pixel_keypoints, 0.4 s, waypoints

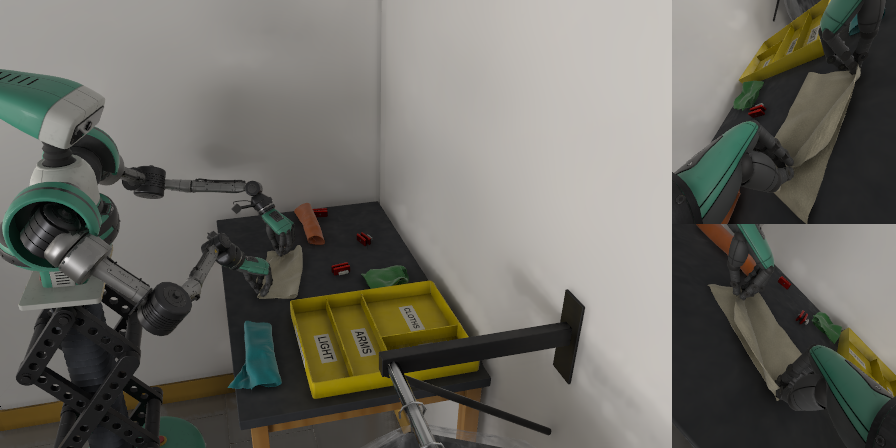R -227 191 1883, 7 86 50, 88 -29 37, 0, tips 13 43 124, 23 50 125, 4 52 126, -13 47 122, -28 49 109. L -180 90 2067, 6 89 44, -79 -23 57, 0, tips 13 -37 125, 20 -50 125, 3 -51 126, -12 -47 122, -27 -49 109. Base. Camera 1069, -3 -88 -47

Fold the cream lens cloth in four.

R417545501420599501426595501t504520491i498488495m500492496r500500500l501501500 L440491501442540501446542501t504479492i500512495m501505497r500500500l500499500 B500500500
